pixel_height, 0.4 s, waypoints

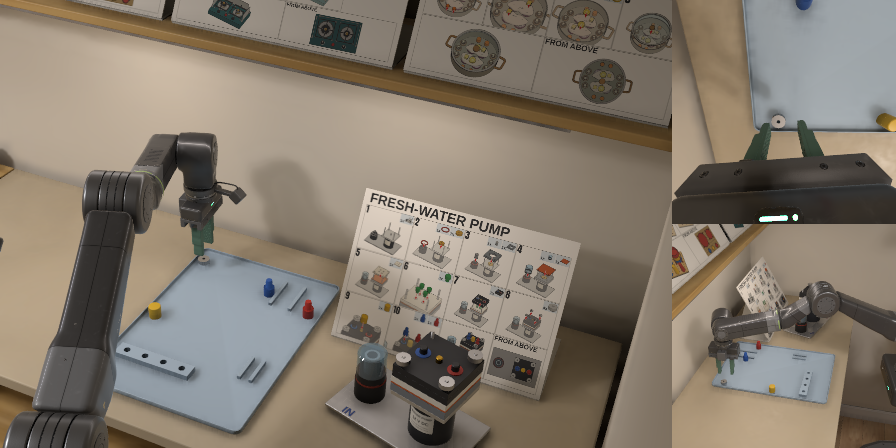R -240 1153 1626, 0 100 0, -30 0 -95, 38. Base. Camera 1219, 2 56 83, 100 -4 0

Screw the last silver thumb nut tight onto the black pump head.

R199246050500498500500 B500500500
